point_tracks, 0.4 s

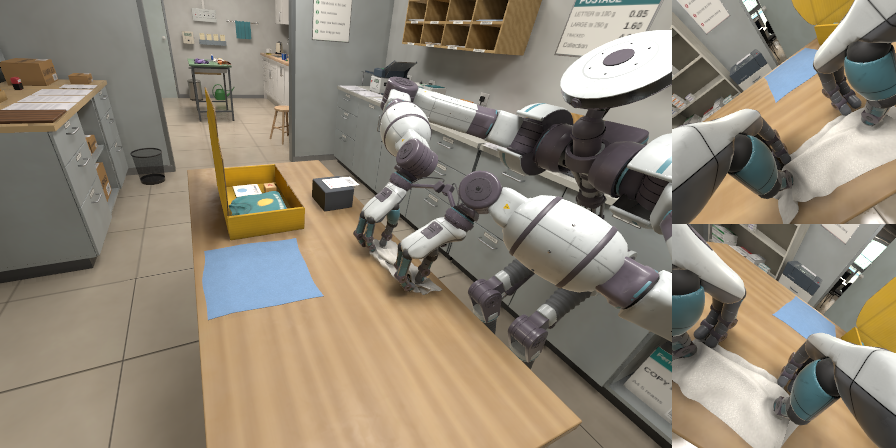R 116 53 888, -1 84 54, -90 23 -38, 19, tips 21 39 153, 30 78 155, 6 78 154. L 190 132 768, -1 84 54, 94 -18 30, 12, tips 21 -42 153, 30 -74 154, 6 -74 154. Base. Camera 525, 7 -85 -52
0: (379.9, 204.6, 0.824)
1: (382.0, 240.0, 0.896)
2: (370.4, 243.5, 0.881)
3: (0.021, 0.039, 0.153)
4: (0.030, 0.078, 0.155)
5: (0.006, 0.078, 0.154)
10: (420.6, 236.6, 0.704)
11: (418.3, 275.6, 0.773)
12: (407.2, 278.5, 0.763)
13: (0.021, -0.042, 0.153)
14: (0.030, -0.074, 0.154)
15: (0.006, -0.074, 0.154)
base: (0.000, 0.000, 0.000)

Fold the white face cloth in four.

0: (385.4, 196.5, 0.819)
1: (385.7, 233.5, 0.891)
2: (371.8, 236.5, 0.872)
3: (0.021, 0.036, 0.153)
4: (0.030, 0.081, 0.155)
5: (0.006, 0.081, 0.154)
10: (427.5, 228.3, 0.697)
11: (423.6, 269.2, 0.765)
12: (409.1, 272.1, 0.751)
13: (0.021, -0.038, 0.153)
14: (0.030, -0.079, 0.154)
15: (0.006, -0.078, 0.154)
